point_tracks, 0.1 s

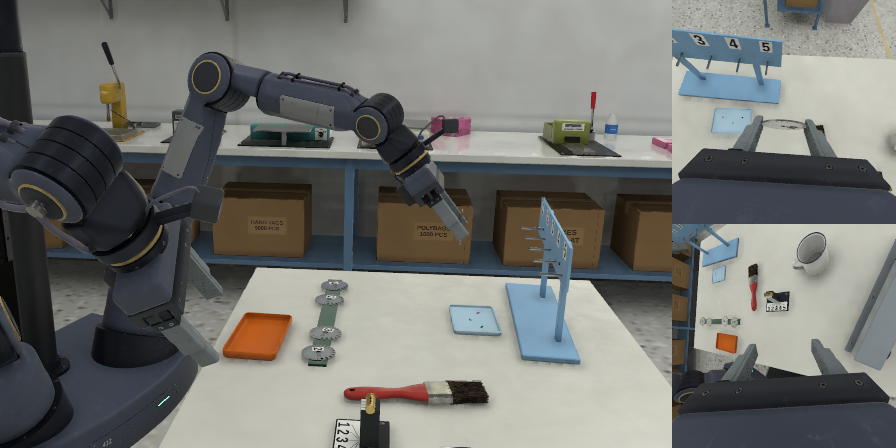R -134 99 726, 39 65 65, 8 68 -73, 78. L 205 4 1163, 61 78 13, -15 27 -95, 59. Base. Camera 566, 2 -96 -28
0: (139.4, 246.3, 0.648)
1: (208.5, 283.7, 0.761)
2: (203.4, 357.6, 0.690)
10: (415.0, 168.0, 1.147)
11: (458.7, 231.9, 1.125)
12: (457.7, 218.9, 1.200)
base: (0.000, 0.000, 0.000)

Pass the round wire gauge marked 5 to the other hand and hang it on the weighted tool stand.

0: (139.1, 246.3, 0.647)
1: (208.3, 283.7, 0.761)
2: (203.2, 357.6, 0.690)
10: (436.1, 183.0, 1.168)
11: (479.7, 244.5, 1.151)
12: (477.8, 233.0, 1.214)
